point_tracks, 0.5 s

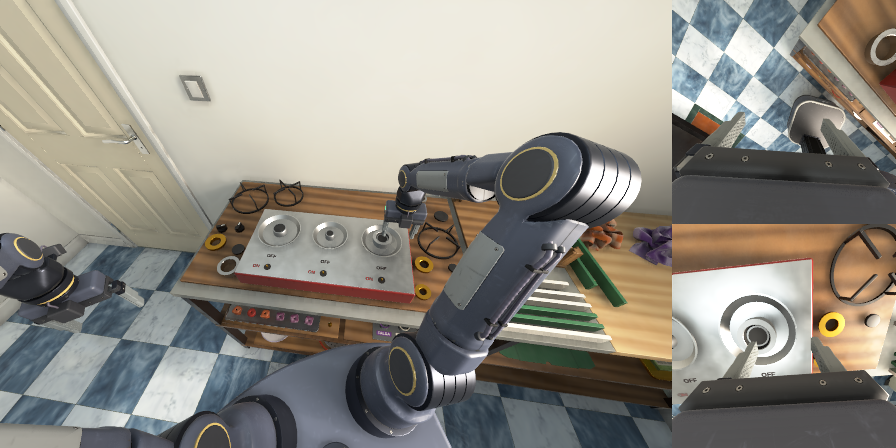R 200 30 722, 1 65 76, 99 10 -9, 76. L -518 203 508, 0 66 75, 88 -36 31, 110. Base. Head -18 49. Camera 1545, 0 -66 -75
0: (405.6, 205.7, 0.631)
1: (381.9, 230.7, 0.727)
2: (412.3, 233.7, 0.718)
10: (57.8, 289.6, 0.418)
11: (139.9, 299.3, 0.529)
12: (71.0, 327.0, 0.488)
base: (0.000, 0.000, 0.000)
head: (-0.322, 0.852)

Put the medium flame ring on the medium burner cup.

0: (436.5, 218.4, 0.635)
1: (408.9, 241.7, 0.730)
2: (439.4, 244.8, 0.721)
10: (57.8, 289.5, 0.418)
11: (139.9, 299.3, 0.529)
12: (71.1, 326.9, 0.488)
head: (-0.320, 0.851)
